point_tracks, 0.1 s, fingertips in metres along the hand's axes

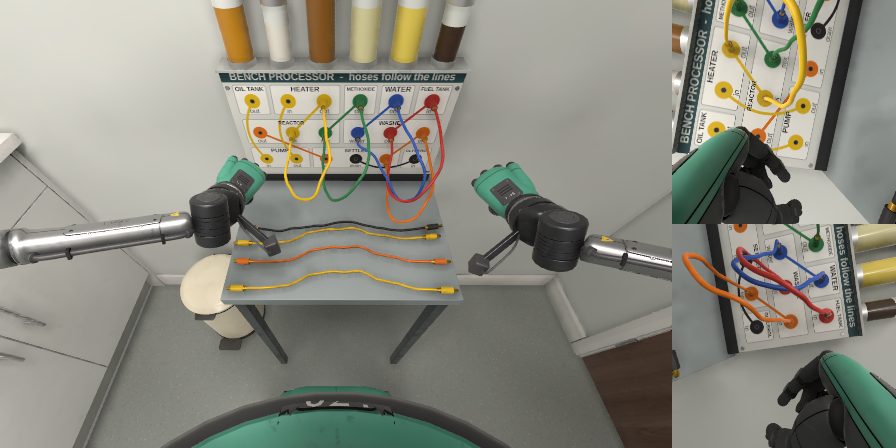R 314 -58 571, 46 -1 89, -51 -82 25, 10, tips 15 29 124, 15 65 125, 7 43 74, -10 40 66, -21 39 60. L -200 -75 613, -43 4 90, -50 82 -28, 10, tips 15 -29 124, 15 -65 125, 7 -43 74, -10 -40 66, -21 -39 60. Base. Head 0 50. Camera 578, 0 -60 -80
0: (491.9, 188.8, 0.465)
1: (494.9, 200.4, 0.567)
2: (485.0, 188.5, 0.575)
3 thumb: (0.015, 0.029, 0.124)
4 index: (0.015, 0.065, 0.125)
5 middle: (0.007, 0.043, 0.074)
6 ring: (-0.010, 0.040, 0.066)
7 little: (-0.021, 0.039, 0.060)
10: (252.4, 178.4, 0.506)
11: (238.9, 194.0, 0.609)
12: (247.1, 183.0, 0.618)
13 thumb: (0.015, -0.029, 0.124)
14 index: (0.015, -0.065, 0.125)
15 middle: (0.007, -0.043, 0.074)
16 ring: (-0.010, -0.040, 0.066)
17 little: (-0.021, -0.039, 0.060)
base: (0.000, 0.000, 0.000)
head: (0.002, 0.872)

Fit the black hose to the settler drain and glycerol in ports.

0: (478.3, 199.9, 0.509)
1: (490.9, 214.2, 0.602)
2: (482.6, 202.4, 0.613)
5 middle: (0.006, 0.044, 0.074)
10: (261.4, 187.0, 0.526)
11: (240.1, 204.7, 0.620)
12: (246.9, 193.7, 0.631)
13 thumb: (0.015, -0.028, 0.124)
14 index: (0.015, -0.064, 0.125)
15 middle: (0.006, -0.043, 0.074)
16 ring: (-0.010, -0.040, 0.065)
17 little: (-0.021, -0.039, 0.059)
